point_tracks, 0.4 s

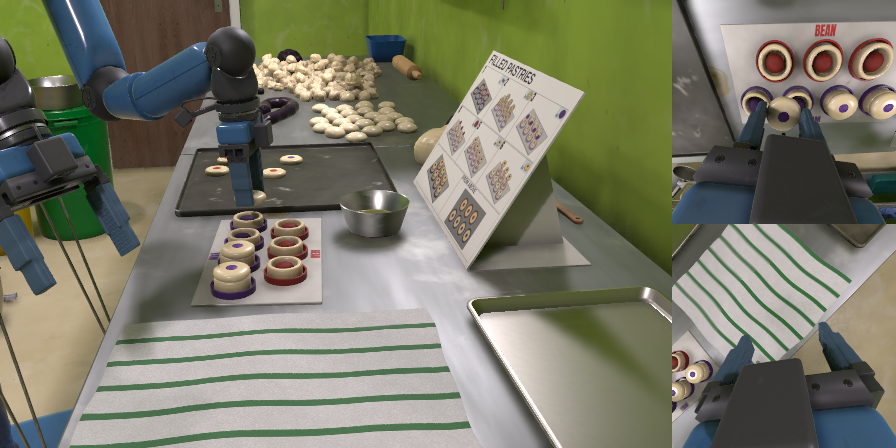R -249 35 696, 49 87 2, -53 32 -79, 94. L -139 -51 1135, 9 93 36, -18 37 -91, 48. Base. Camera 456, -1 -93 -37
0: (23.5, 152.5, 0.694)
1: (127.9, 238.6, 0.741)
2: (34.8, 280.0, 0.651)
10: (238.9, 118.8, 1.091)
11: (242.7, 198.7, 1.104)
12: (254.8, 184.9, 1.165)
base: (0.000, 0.000, 0.000)

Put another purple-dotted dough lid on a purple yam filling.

0: (23.6, 152.4, 0.694)
1: (128.0, 238.4, 0.742)
2: (35.0, 279.7, 0.652)
10: (230.6, 129.5, 1.072)
11: (234.4, 210.7, 1.084)
12: (247.1, 196.3, 1.146)
